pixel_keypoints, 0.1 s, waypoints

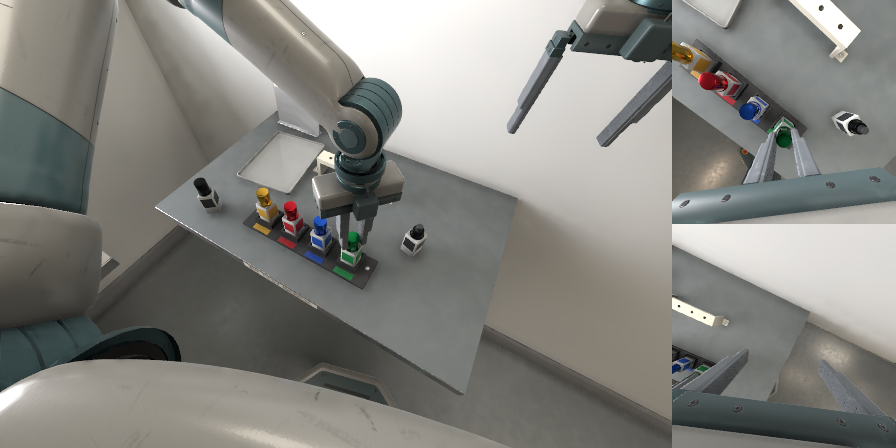R 365 -153 439, 0 58 81, 97 20 -14, 128. L 33 29 522, 0 58 82, 96 -24 17, 27. Base. Camera 536, 0 -58 -81

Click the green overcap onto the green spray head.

R783236502 L520457491520517488510520496 B500500500
